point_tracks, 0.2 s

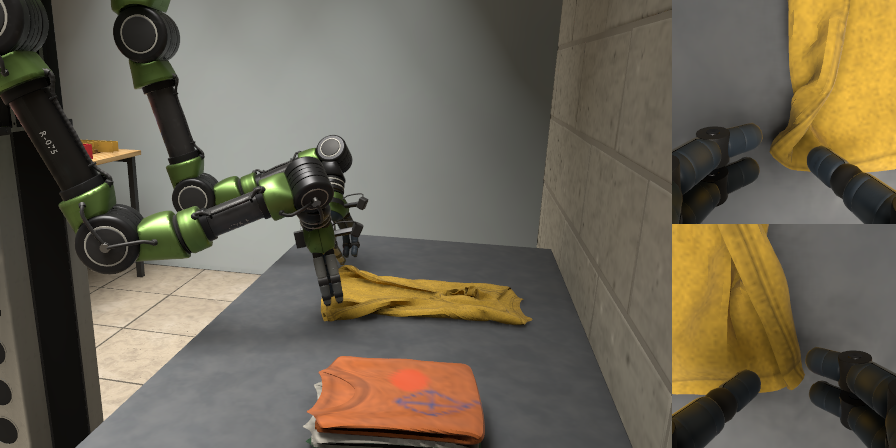R -9 133 1096, 20 96 20, 9 18 -98, 28, tips 0 -23 146, 12 22 147, -12 22 147. L 22 70 1326, 25 94 22, -43 32 -85, 28, tips 0 23 146, 12 -22 147, -12 -22 146. Base. Camera 1268, 1 -97 -26
0: (317.7, 232.4, 1.073)
1: (329.6, 288.1, 1.120)
2: (331.6, 295.5, 1.073)
3: (0.000, -0.023, 0.146)
4: (0.012, 0.022, 0.147)
5: (-0.012, 0.022, 0.147)
10: (331.7, 204.4, 1.299)
11: (340.3, 256.8, 1.306)
12: (348.7, 249.5, 1.346)
13: (0.000, 0.023, 0.146)
14: (0.012, -0.022, 0.147)
15: (-0.012, -0.022, 0.146)
base: (0.000, 0.000, 0.000)

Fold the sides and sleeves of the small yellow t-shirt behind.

0: (317.8, 241.7, 1.076)
1: (329.8, 296.9, 1.122)
2: (331.7, 304.4, 1.077)
4: (0.012, 0.022, 0.146)
5: (-0.012, 0.022, 0.146)
10: (332.0, 212.0, 1.304)
11: (340.7, 264.1, 1.311)
12: (348.9, 256.7, 1.350)
13: (0.000, 0.022, 0.146)
14: (0.012, -0.021, 0.147)
